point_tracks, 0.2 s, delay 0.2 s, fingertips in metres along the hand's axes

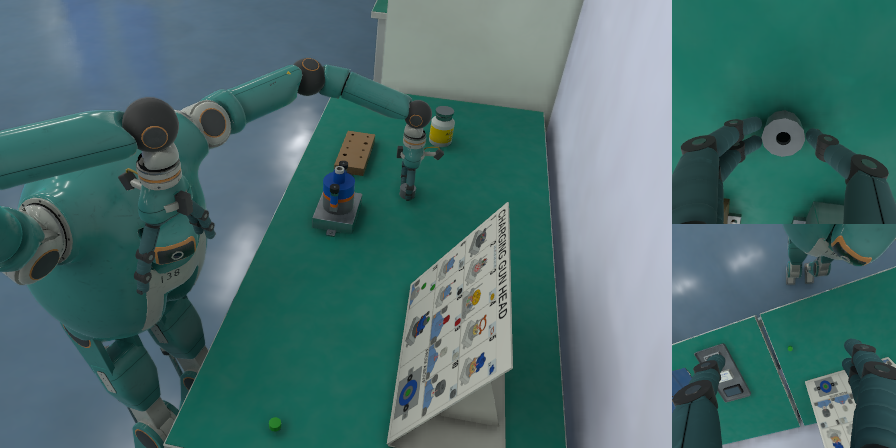R -252 48 978, -3 77 64, 47 -55 69, 126, tips 0 -75 146, 12 74 147, -12 74 147. L 203 -101 1757, -4 78 63, -7 63 -78, 48, tips 0 33 146, 12 -32 147, -12 -32 147. Base. Camera 1067, 3 -77 -64
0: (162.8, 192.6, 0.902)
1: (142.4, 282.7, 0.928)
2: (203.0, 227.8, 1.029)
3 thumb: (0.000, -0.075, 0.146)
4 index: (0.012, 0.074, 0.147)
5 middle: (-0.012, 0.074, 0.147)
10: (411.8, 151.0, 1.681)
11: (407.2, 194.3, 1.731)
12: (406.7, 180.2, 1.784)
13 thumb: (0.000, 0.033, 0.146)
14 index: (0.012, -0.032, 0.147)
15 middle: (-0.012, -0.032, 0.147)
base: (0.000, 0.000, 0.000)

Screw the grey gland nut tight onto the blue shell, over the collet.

0: (162.6, 192.6, 0.902)
1: (142.2, 282.7, 0.928)
2: (202.8, 227.8, 1.028)
10: (411.8, 150.9, 1.681)
11: (407.1, 192.6, 1.736)
12: (406.7, 181.5, 1.778)
13 thumb: (0.000, 0.026, 0.146)
14 index: (0.012, -0.026, 0.147)
15 middle: (-0.012, -0.026, 0.147)
